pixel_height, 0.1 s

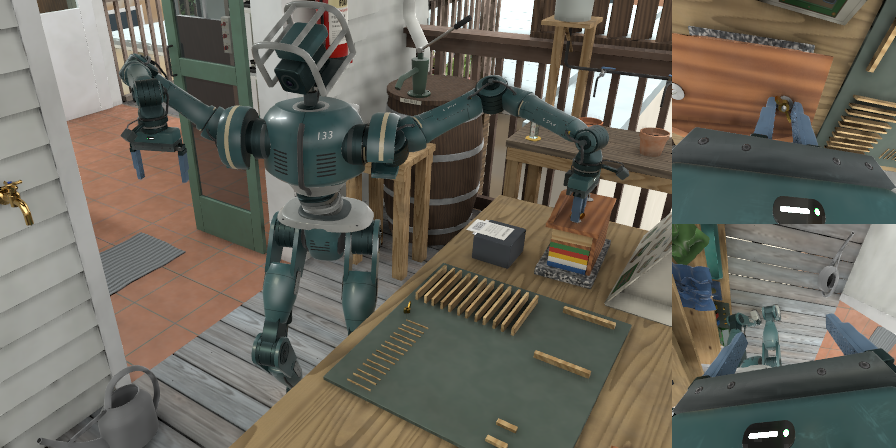R -447 594 1378, 0 100 0, -97 0 23, 110. L 612 743 1398, 0 100 0, -61 0 -79, 22. Base. Camera 920, -1 47 88, 100 3 0

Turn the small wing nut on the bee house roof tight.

L576214177500517500497 B500500500
